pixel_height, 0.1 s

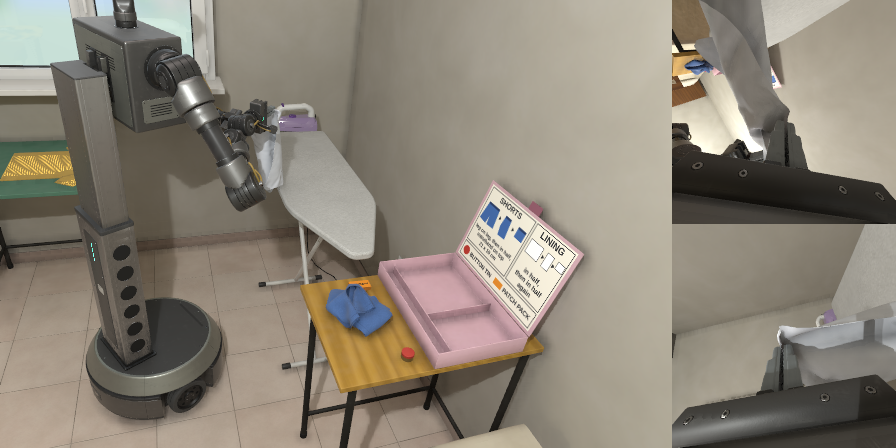R -186 628 1782, 39 1 92, 0 100 -1, 2. L -275 756 1900, 92 2 -40, 35 -51 78, 2. Base. Camera 1049, 5 53 85, 100 -9 0

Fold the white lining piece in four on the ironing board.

R271109420500505500498 L252123307513491497498 B500500500
